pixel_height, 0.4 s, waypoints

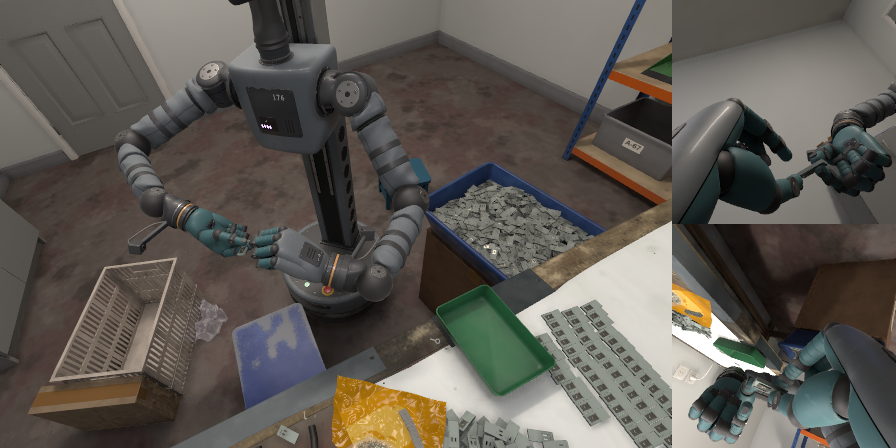R -244 491 406, 87 -29 -40, 30 95 -4, 0, tips 15 40 124, 16 54 126, 6 45 63, -10 43 56, -22 42 51. L -204 474 375, -90 38 24, 36 93 -10, 7, tips 15 -31 124, 16 -62 125, 6 -44 75, -10 -40 66, -21 -39 60. Camera 626, -9 74 66, 99 12 0

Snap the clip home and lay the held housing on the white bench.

R243243135500500500501t502512496i502488496m500500500r500499500l500500500 L255249150500500500500t500500500i499500500m500500500r500500500l500500500
